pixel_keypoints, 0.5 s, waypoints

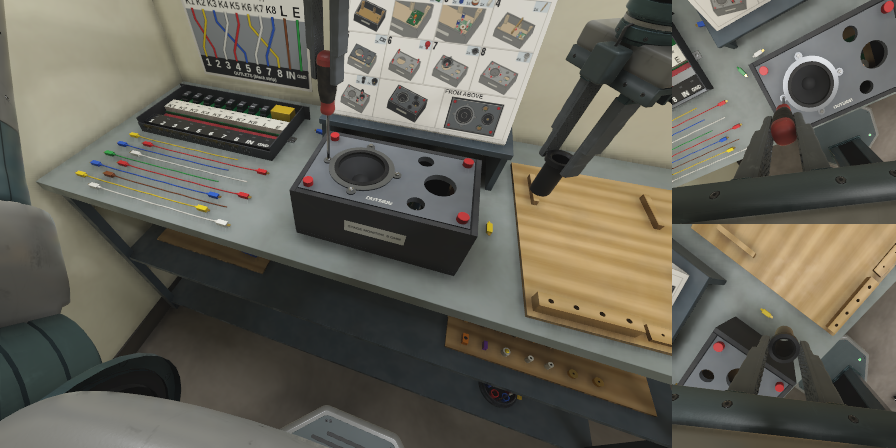R 345 -101 457, 0 64 76, 19 75 -63, 41. L -14 -246 485, 0 64 76, 80 46 -38, 28. Base. Camera 1322, 0 -64 -77

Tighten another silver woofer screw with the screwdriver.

R779282501712386494733416507 L487140503485283497493268508 B500500500
